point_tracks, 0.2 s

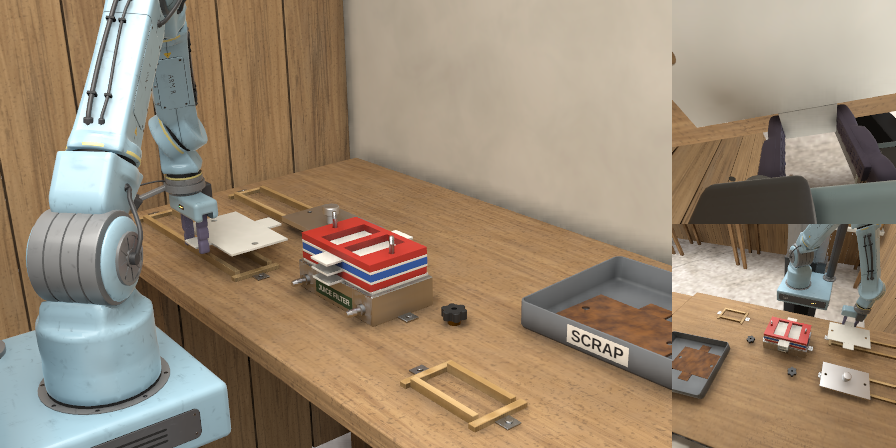R -252 25 1623, 6 93 35, 57 26 -78, 43. Base. Camera 634, -5 -94 -35
0: (182.2, 171.5, 1.581)
1: (182.1, 232.4, 1.647)
2: (198.2, 242.2, 1.598)
base: (0.000, 0.000, 0.000)

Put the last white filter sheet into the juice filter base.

0: (189.4, 149.8, 1.554)
1: (190.1, 213.3, 1.617)
2: (204.3, 221.3, 1.575)
